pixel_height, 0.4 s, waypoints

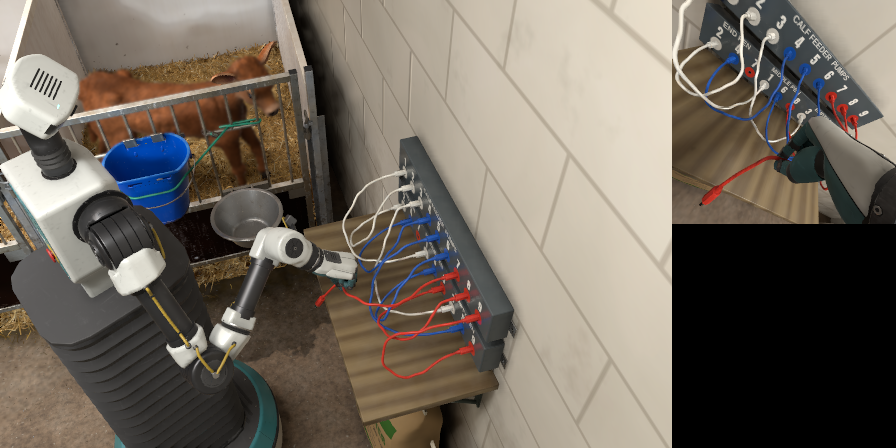R -45 1199 892, 10 99 -5, 97 -9 22, 0, tips 15 40 125, 17 50 125, 6 45 62, -10 43 56, -22 42 51. Base. Camera 1350, -4 74 67, 100 5 0

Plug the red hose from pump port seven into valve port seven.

R344283151500500500500t501514495i502488495m500500501r500500500l500500500 B500500500
